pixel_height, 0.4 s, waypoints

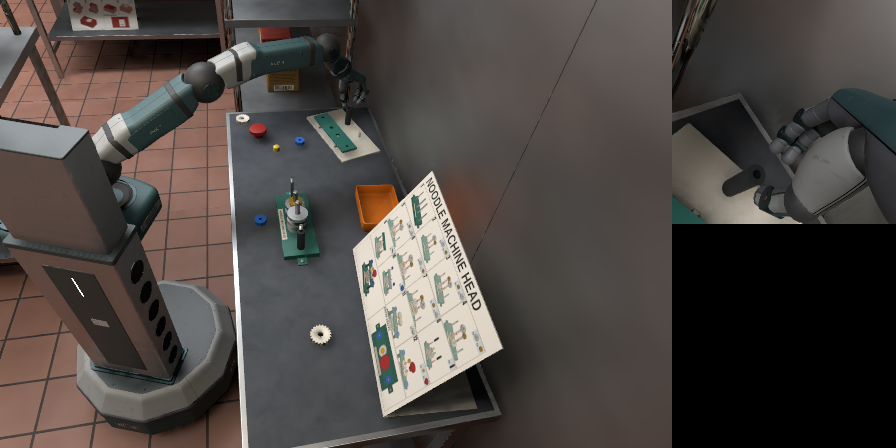R 103 785 1268, -1 100 0, 85 1 52, 33, tips 15 23 124, 24 71 126, 7 71 125. Base. Camera 883, 5 73 68, 100 -7 0

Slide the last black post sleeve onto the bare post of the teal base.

R348112051500499500499t500500500i500500500m500500500 B500500500
